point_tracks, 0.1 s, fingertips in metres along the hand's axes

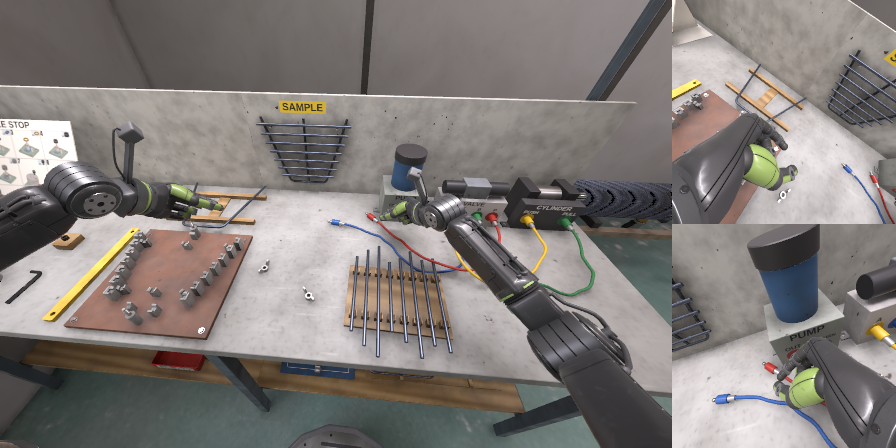R 145 -25 730, -69 29 66, 53 -43 73, 0, tips 16 38 123, 17 54 124, 6 44 66, -10 42 58, -22 41 53. L -278 -44 561, 73 23 65, 60 24 -76, 14, tips 15 -26 125, 15 -67 125, 7 -43 74, -10 -40 66, -21 -39 60. Base. Camera 553, 0 -73 -69
0: (420.8, 200.4, 0.651)
1: (382.4, 216.0, 0.723)
2: (384.9, 213.3, 0.738)
3 thumb: (0.016, 0.038, 0.123)
4 index: (0.017, 0.054, 0.124)
5 middle: (0.006, 0.044, 0.066)
6 ring: (-0.010, 0.042, 0.058)
7 little: (-0.022, 0.041, 0.053)
10: (149.4, 186.8, 0.483)
11: (215.0, 205.2, 0.548)
12: (211.7, 202.4, 0.574)
13 thumb: (0.015, -0.026, 0.125)
14 index: (0.015, -0.067, 0.125)
15 middle: (0.007, -0.043, 0.074)
16 ring: (-0.010, -0.040, 0.066)
17 little: (-0.021, -0.039, 0.060)
base: (0.000, 0.000, 0.000)

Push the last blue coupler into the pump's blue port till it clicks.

0: (441.6, 199.8, 0.644)
1: (400.7, 215.0, 0.718)
2: (403.1, 212.4, 0.732)
3 thumb: (0.015, 0.040, 0.122)
4 index: (0.016, 0.052, 0.124)
5 middle: (0.006, 0.044, 0.070)
6 ring: (-0.010, 0.041, 0.062)
7 little: (-0.021, 0.040, 0.056)
10: (149.4, 186.9, 0.483)
11: (215.0, 205.2, 0.548)
12: (211.7, 202.5, 0.574)
17 little: (-0.022, -0.039, 0.059)
